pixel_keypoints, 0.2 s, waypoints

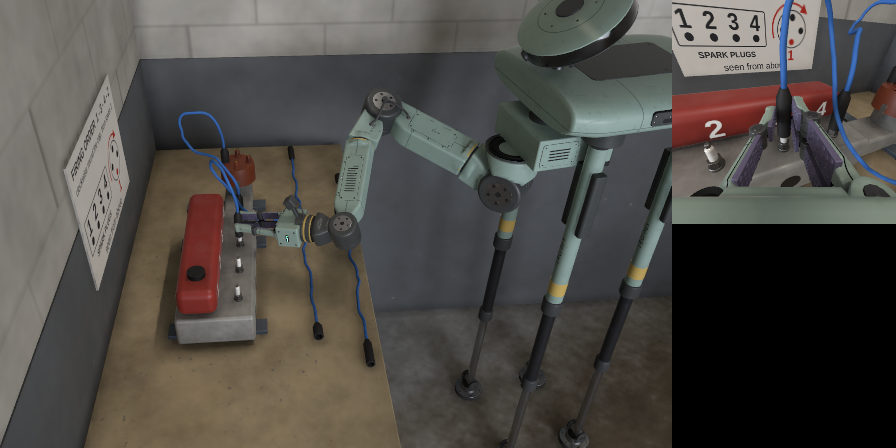R -216 0 1559, -96 -7 26, 25 -59 77, 18. Base. Camera 1091, 2 -80 -60

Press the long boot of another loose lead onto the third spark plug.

R456511504407510509410502500 B500500500
